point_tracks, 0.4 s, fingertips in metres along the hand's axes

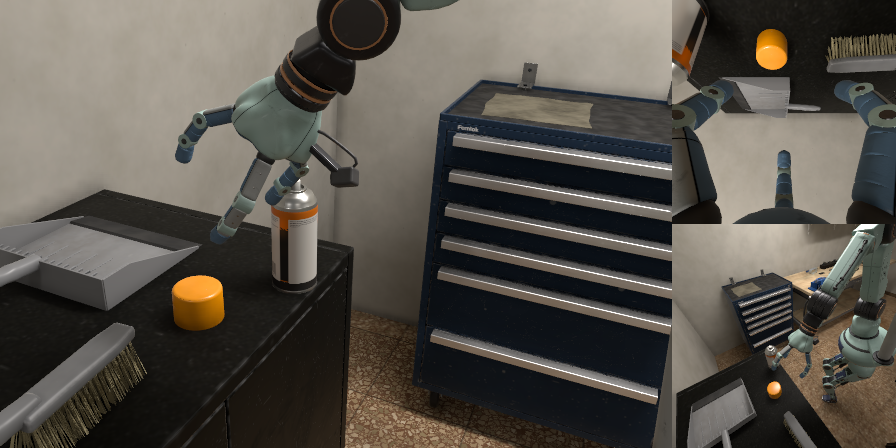R -119 -35 682, -56 63 54, -71 -2 -71, 113, tips 0 -65 147, 56 32 147, -56 32 147. Camera 462, 3 -90 -43
0: (282.9, 112.9, 0.617)
1: (274.1, 194.2, 0.729)
2: (174.1, 187.6, 0.635)
3 thumb: (0.000, -0.065, 0.147)
4 index: (0.056, 0.032, 0.147)
5 middle: (-0.056, 0.032, 0.147)

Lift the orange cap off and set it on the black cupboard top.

done
